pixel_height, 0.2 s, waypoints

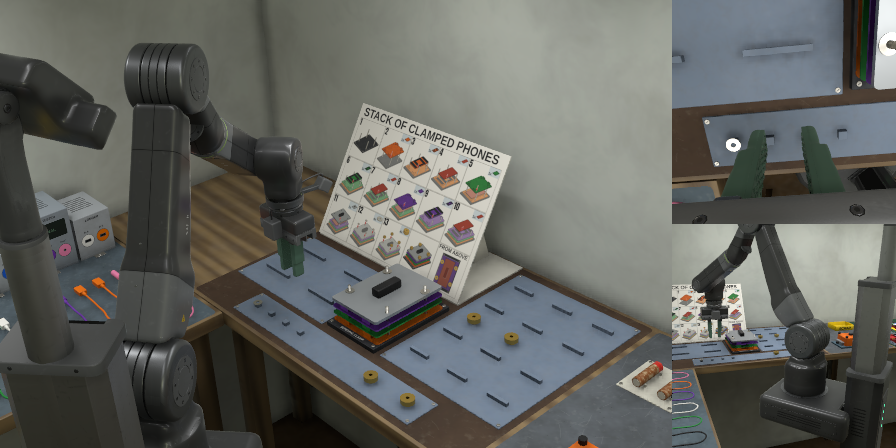R -146 937 1583, 1 100 0, 64 -1 -76, 27. Camera 1038, -3 47 88, 100 7 0

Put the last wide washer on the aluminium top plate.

R268263099500500500500
